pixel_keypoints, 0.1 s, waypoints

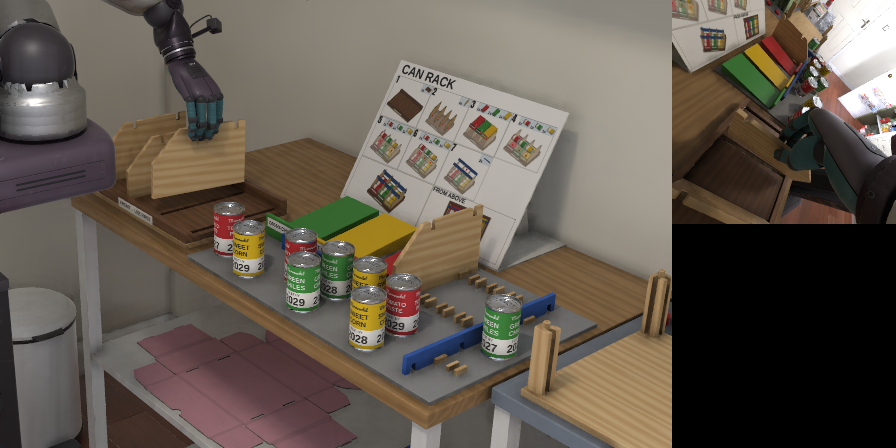R -247 -172 2086, -9 90 44, 69 37 -62, 3, tips 16 39 125, 21 58 125, 4 56 123, -13 55 121, -28 67 109. Base. Camera 1662, 4 -92 -39

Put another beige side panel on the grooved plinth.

R374286505366373505373378507t499517494i500493498m501492496r500499500l500500500 B500500500
